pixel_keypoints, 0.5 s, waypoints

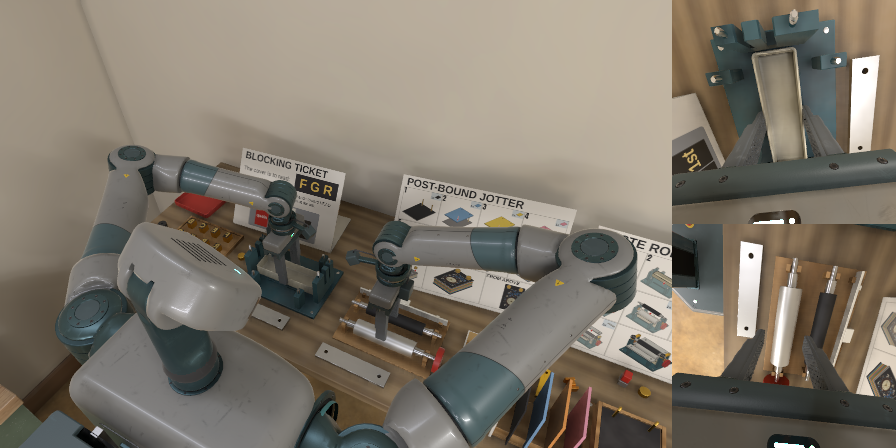R 118 228 1052, 2 73 68, 46 -61 65, 60. L -127 131 1258, 2 73 68, -45 61 -65, 55. Base. Camera 992, -2 -73 -68

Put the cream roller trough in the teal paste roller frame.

R553597500 L449525503447583506459560500 B500500500
